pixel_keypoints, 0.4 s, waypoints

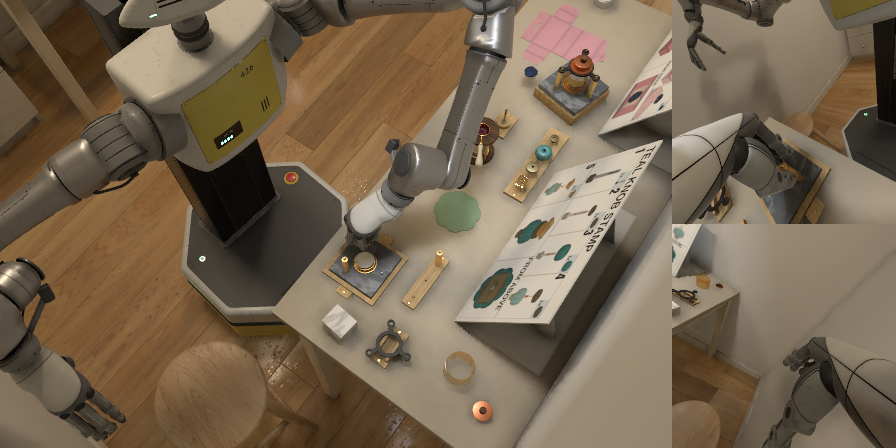R -401 283 1079, 8 44 90, 71 60 -36, 104, tips 9 -10 133, 25 112 135, 7 113 135, -11 113 131. L 64 19 1357, 9 43 90, 88 -45 13, 7, tips 16 -37 135, 26 -60 136, 7 -61 136, -11 -43 71. Base. Camera 1301, -8 -44 -89

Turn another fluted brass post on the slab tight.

R225729500237715500280793500 L527472500533507500526517498t502484494i498508496m499507496r500500497 B500500500
